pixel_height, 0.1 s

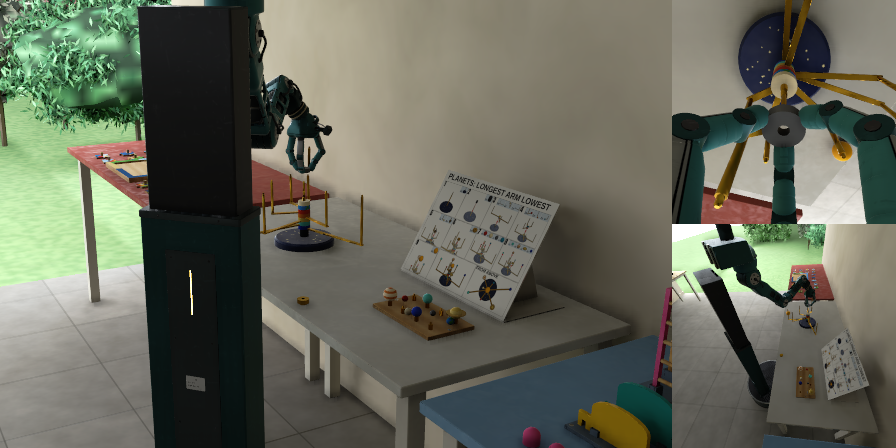R -93 537 2444, 0 100 1, -93 0 -36, 28, tips 0 -23 151, 19 11 150, -19 11 150. Base. Camera 769, 0 28 96, 100 0 0

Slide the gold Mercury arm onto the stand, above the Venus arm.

R303175206499500500485t500529483i465480475m535480475 B500500500
